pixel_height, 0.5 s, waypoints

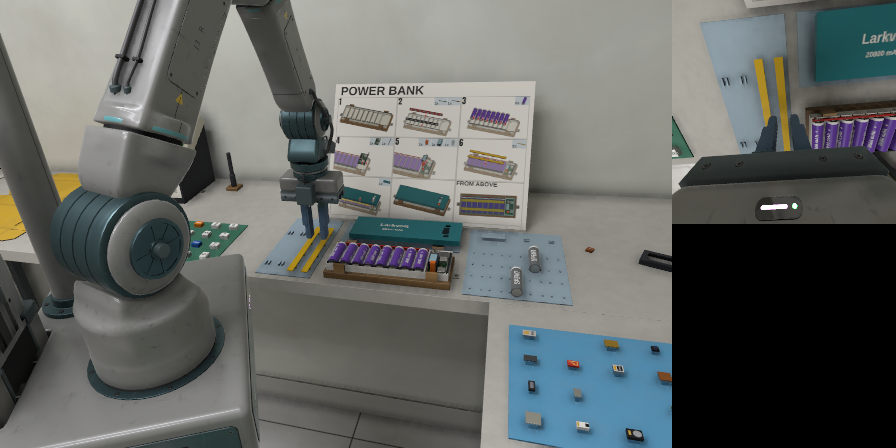R -73 457 865, 0 100 0, 96 0 -29, 19. Base. Camera 501, -4 46 89, 100 8 0

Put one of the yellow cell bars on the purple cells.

R317242018 B500500500
